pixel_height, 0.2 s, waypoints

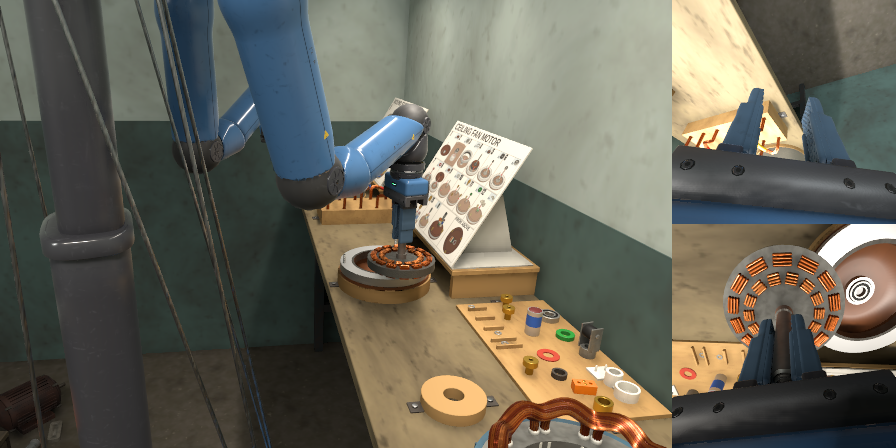R 142 358 1007, 0 100 0, -37 1 93, 16. L -127 301 1369, 10 97 24, -91 -1 41, 40. Base. Camera 515, 1 32 95, 100 -2 0

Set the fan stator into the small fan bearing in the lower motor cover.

R395222167501487500484 L284165214500500500500 B500500500
